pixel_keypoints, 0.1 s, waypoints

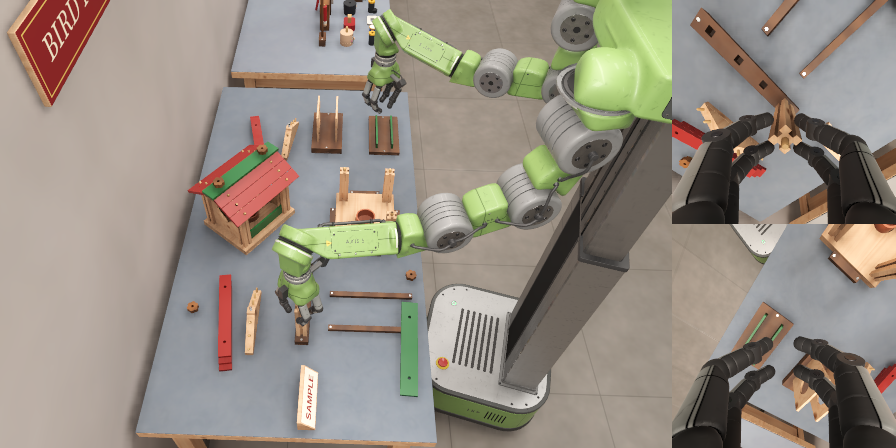R 136 -363 1640, -1 63 78, -81 45 -38, 22, tips 18 -19 147, 18 19 146, -18 19 146, -18 -19 147. L -85 201 1277, -2 63 78, 69 57 -45, 22, tips 18 19 146, 18 -20 146, -18 -19 146, -18 19 147. Base. Camera 1254, 1 -62 -78

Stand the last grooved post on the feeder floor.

R547270500548317499539322501t500500500i500500501m500500501r500500500 L461584500468632501458618499t500498500i500502500m500502500r500497500 B500500500
